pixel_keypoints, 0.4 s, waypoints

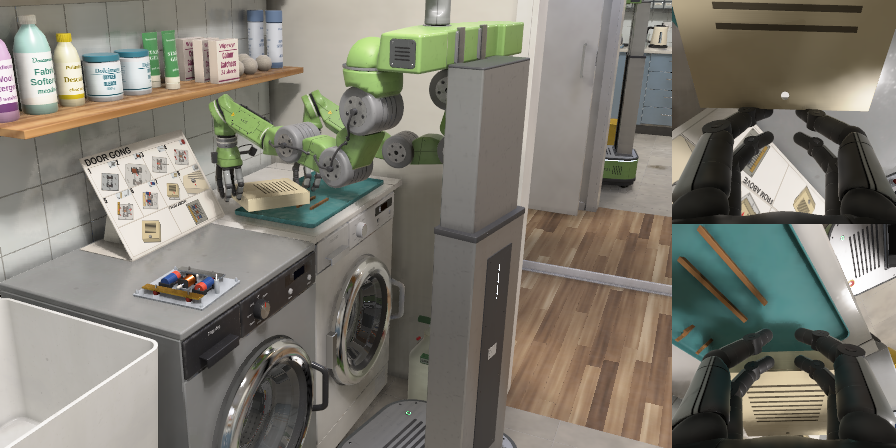R -95 -121 2184, -12 95 28, 44 30 -84, 24, tips 18 -20 147, 18 20 146, -18 20 146, -18 -20 146. L -314 -88 2078, 1 94 35, 45 30 -84, 24, tips 18 20 146, 18 -20 146, -18 -20 146, -18 20 146. Base. Camera 1573, 0 -94 -34

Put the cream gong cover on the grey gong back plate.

R472385499464437500472444497t500500500i500500500m500501501r500498500 L393397501398457503394453499t500500501i500500500m500500500r500500500 B498515523
